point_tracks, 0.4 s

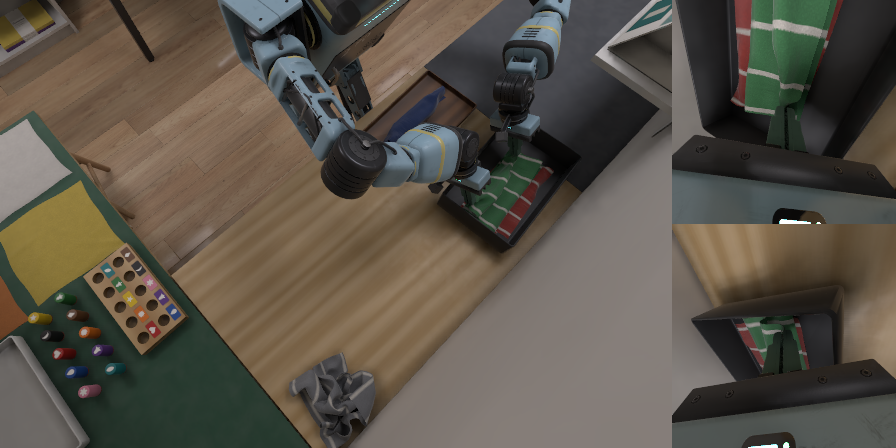R 353 -66 1033, 38 55 74, -64 -42 64, 2. L 496 -204 1083, 37 56 74, -64 -43 64, 2. Base. Camera 1004, 0 -33 -94
0: (462.5, 168.3, 0.944)
1: (472.6, 199.7, 1.026)
2: (465.5, 196.5, 1.040)
10: (512.9, 116.1, 0.994)
11: (510.6, 147.9, 1.090)
12: (518.1, 150.4, 1.076)
base: (0.000, 0.000, 0.000)

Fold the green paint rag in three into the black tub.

0: (464.8, 166.1, 0.927)
1: (475.5, 197.8, 1.009)
2: (468.8, 194.9, 1.022)
10: (515.7, 112.9, 0.980)
11: (514.0, 145.4, 1.075)
12: (521.2, 147.7, 1.061)
